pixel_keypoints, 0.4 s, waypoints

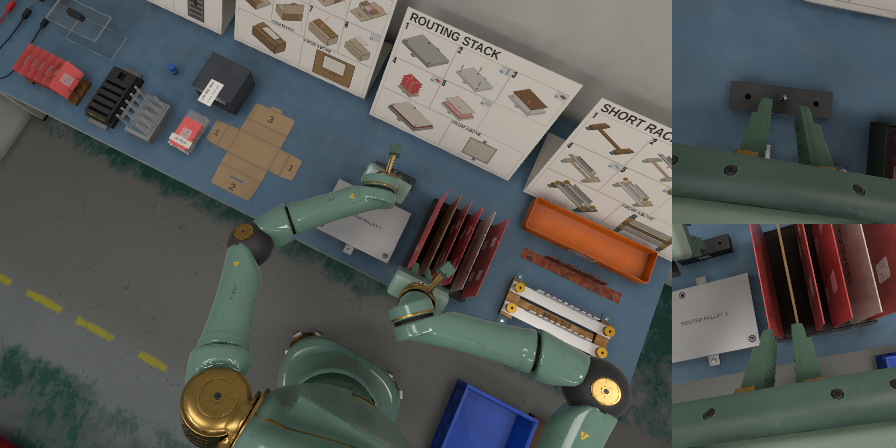R 186 105 929, 24 -30 92, 89 44 -9, 17. L 146 -123 1094, 27 -26 93, 84 53 -10, 25. Base. Camera 1101, 0 -20 -98

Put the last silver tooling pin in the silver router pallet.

R580607500 L551434522565428520551415520 B500500500
